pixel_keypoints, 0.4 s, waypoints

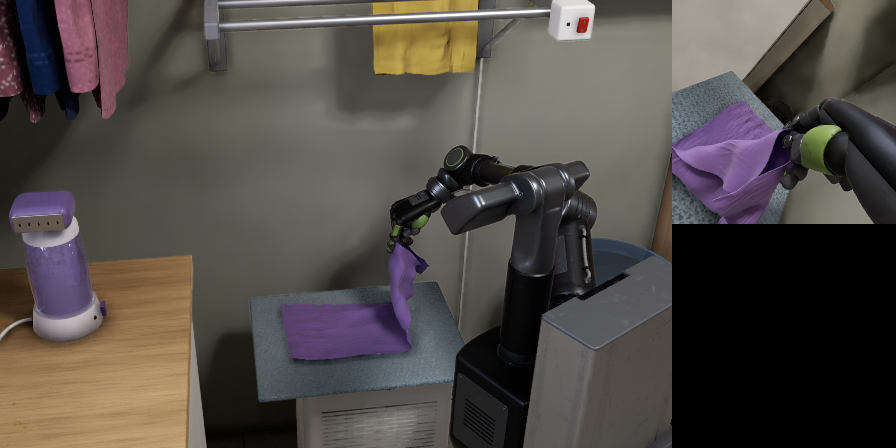R 147 47 1787, -12 88 47, -96 1 -27, 0, tips 20 70 101, 24 84 113, 3 34 105, -12 48 55, -26 46 51. Camera 1149, -1 -87 -50

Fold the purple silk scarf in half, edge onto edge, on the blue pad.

R547463504544537504537538503t503512489i500490500m500500500r500499501l500499500
